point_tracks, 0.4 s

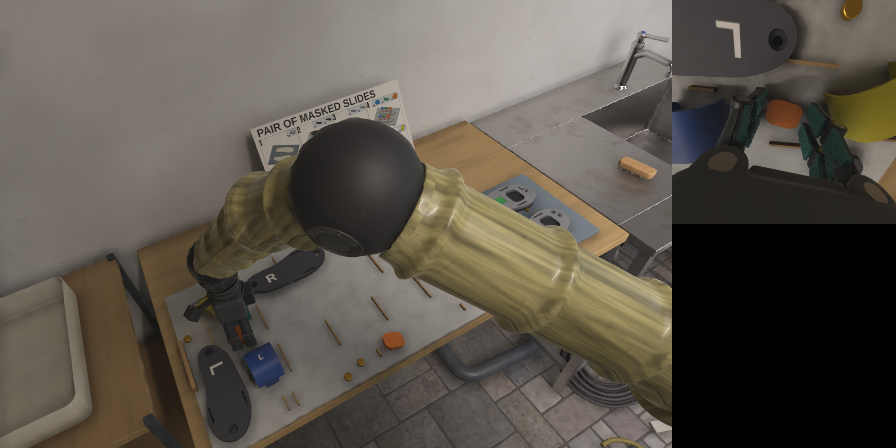R -203 225 953, 7 70 71, -30 -67 68, 53. Base. Camera 853, -7 -70 -71
0: (226.5, 295.5, 0.867)
1: (242.7, 342.7, 0.928)
2: (237.4, 314.4, 0.978)
base: (0.000, 0.000, 0.000)

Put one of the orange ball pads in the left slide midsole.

0: (225.9, 293.6, 0.863)
1: (241.8, 338.4, 0.928)
2: (237.5, 315.4, 0.969)
